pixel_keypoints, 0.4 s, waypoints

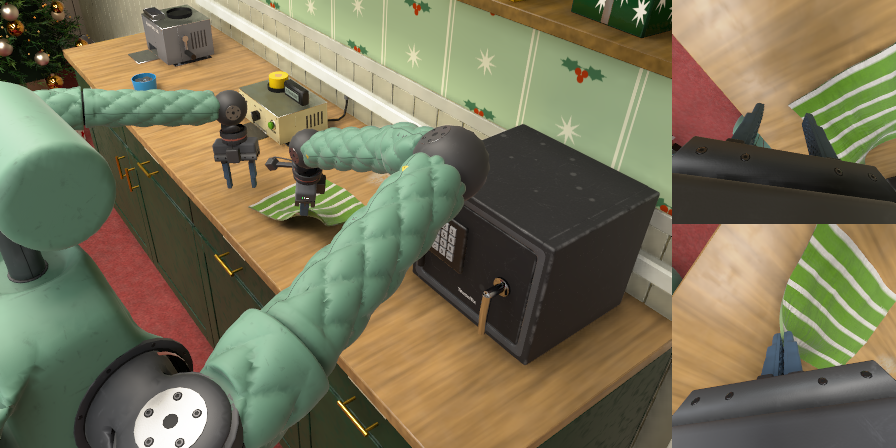R -78 -36 1549, -9 63 78, 2 -78 63, 3. L -250 -110 1668, 7 86 50, 99 -2 -10, 55. Camera 983, -1 -80 -60

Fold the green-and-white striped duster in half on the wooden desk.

R474461491470511495471503492 L407387493427447495400450494
